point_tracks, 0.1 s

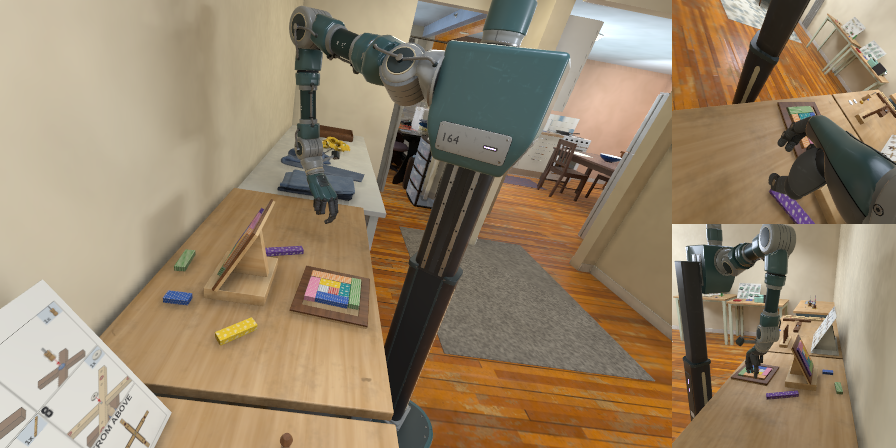R -41 -29 1036, -15 84 52, 61 49 -62, 41, tips 15 19 124, 24 75 125, 7 75 125, -10 40 66, -21 39 59. Base. Camera 577, 16 -88 -44
0: (327.8, 181.2, 0.974)
1: (317.3, 209.9, 1.055)
2: (328.2, 218.7, 1.017)
3: (0.015, 0.019, 0.124)
4: (0.024, 0.075, 0.125)
5: (0.007, 0.075, 0.125)
6: (-0.010, 0.040, 0.066)
7: (-0.021, 0.039, 0.059)
base: (0.000, 0.000, 0.000)

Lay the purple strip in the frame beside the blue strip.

0: (312.4, 187.5, 0.969)
1: (303.8, 216.3, 1.050)
2: (312.8, 225.5, 1.008)
